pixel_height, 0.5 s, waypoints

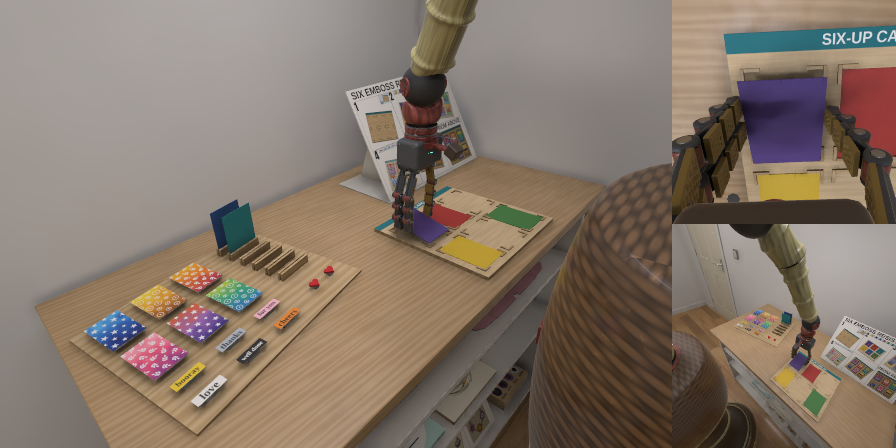R 154 441 806, 0 100 0, 71 1 70, 76. Base. Camera 489, -2 49 87, 100 5 0

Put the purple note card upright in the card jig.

R416218037501500500498 B500500500
